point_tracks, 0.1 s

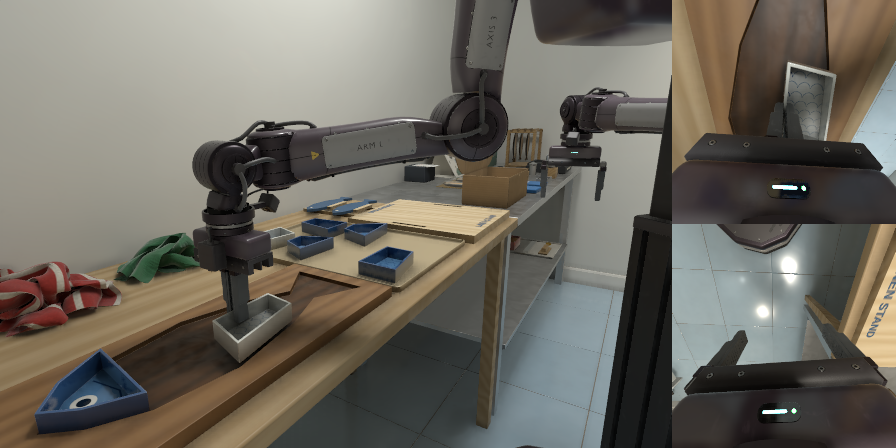R 595 -76 1065, 3 97 25, -88 -10 47, 110. L -142 126 604, 3 97 25, 82 12 -56, 3. Base. Camera 314, -3 -97 -25
0: (574.1, 145.4, 1.036)
1: (598.7, 194.8, 1.034)
2: (540.4, 191.6, 1.096)
10: (229.4, 230.1, 0.574)
11: (242.4, 312.3, 0.597)
12: (231.2, 308.4, 0.610)
base: (0.000, 0.000, 0.000)

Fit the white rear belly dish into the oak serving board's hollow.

0: (574.2, 145.4, 1.036)
1: (598.7, 194.8, 1.034)
2: (540.5, 191.6, 1.096)
10: (229.3, 233.6, 0.575)
11: (241.5, 315.2, 0.599)
12: (231.8, 311.8, 0.611)
